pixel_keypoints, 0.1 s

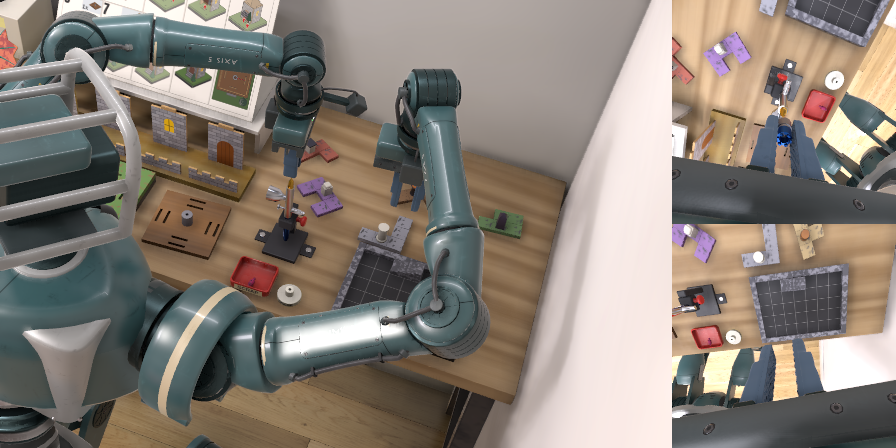R 103 -36 1361, -10 64 76, 97 24 -7, 20. L -67 -93 1438, -11 65 75, -21 72 -66, 14. Base. Camera 1234, 10 -64 -76

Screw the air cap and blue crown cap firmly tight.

R583375500 L462324501453420503457401500 B500500500
